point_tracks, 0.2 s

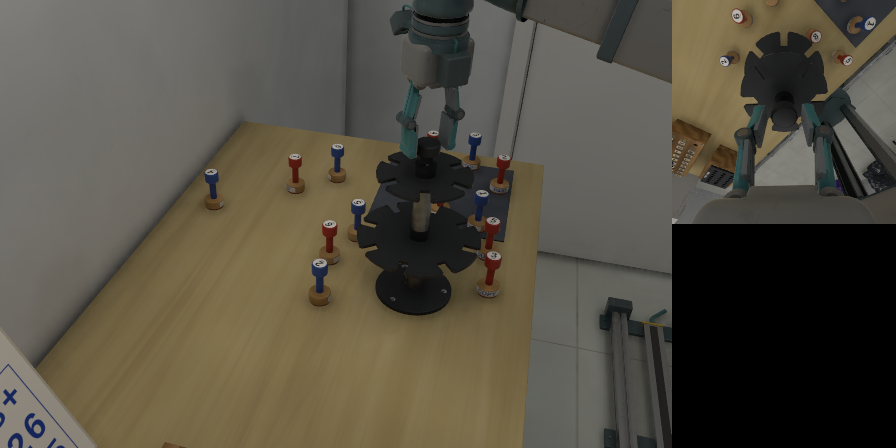R 115 -105 872, -1 81 58, 91 -23 34, 42. Base. Camera 664, 1 -81 -58
0: (436.6, 46.8, 0.802)
1: (405.3, 143.9, 0.861)
2: (448.5, 134.5, 0.882)
base: (0.000, 0.000, 0.000)

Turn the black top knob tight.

0: (436.8, 46.8, 0.802)
1: (417.4, 149.9, 0.849)
2: (436.4, 128.9, 0.894)
